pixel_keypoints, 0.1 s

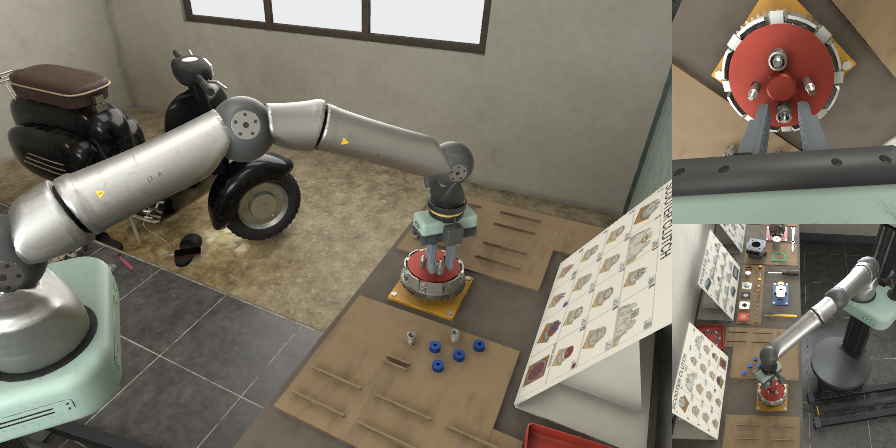R 207 80 1013, 3 83 56, 96 -18 21, 28. Base. Camera 1506, -3 -83 -56

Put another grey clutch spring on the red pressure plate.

R609468485592549486615542487 B500500500
